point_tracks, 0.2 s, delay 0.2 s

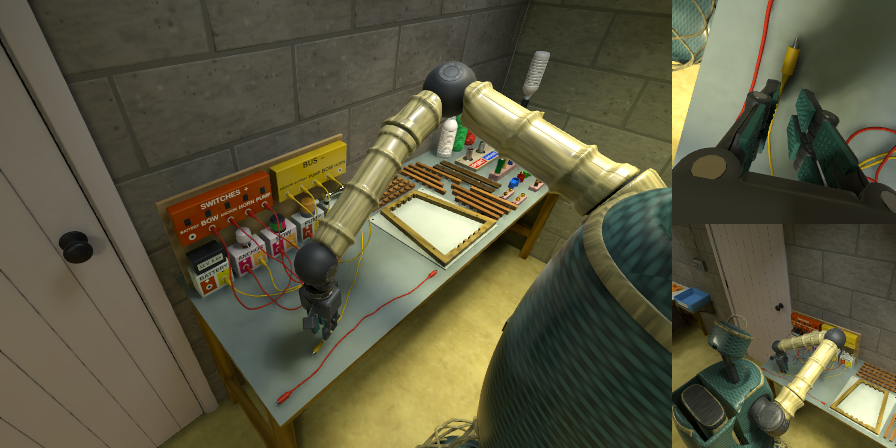R -29 247 830, 5 73 68, -84 -34 43, 20. Camera 762, 1 -78 -63
0: (319.4, 295.5, 0.748)
1: (330.1, 328.0, 0.822)
2: (316.7, 320.3, 0.839)

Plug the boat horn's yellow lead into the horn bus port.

0: (322.2, 301.1, 0.757)
1: (332.5, 332.8, 0.831)
2: (319.2, 325.1, 0.848)
